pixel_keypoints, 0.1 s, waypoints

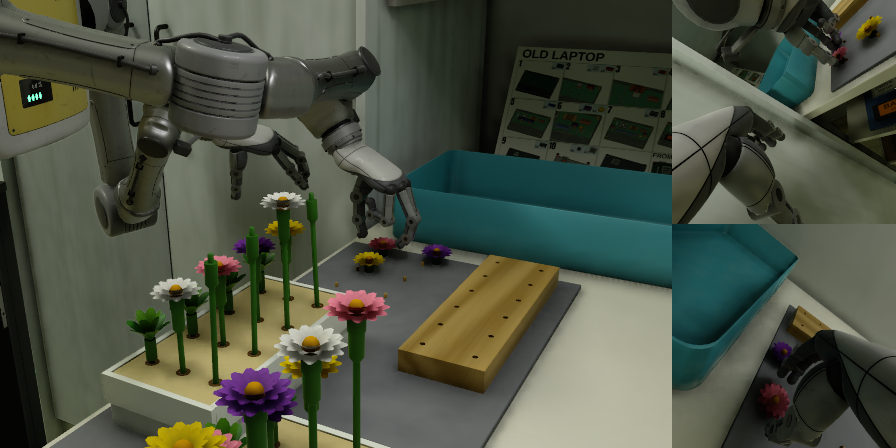R 74 14 1180, 1 94 34, 83 18 -52, 54, tips 13 16 134, 25 86 136, 7 86 136, -11 44 71. L -119 -63 1328, 19 75 63, -97 22 3, 104, tips 9 10 133, 25 -112 135, 6 -113 135, -11 -113 131. Base. Camera 459, -1 -94 -34

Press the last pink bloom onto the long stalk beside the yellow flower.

R547408502528511501565524503t500502500i500498500m500498500r500500499 L415362499399457500466434499 B500500500
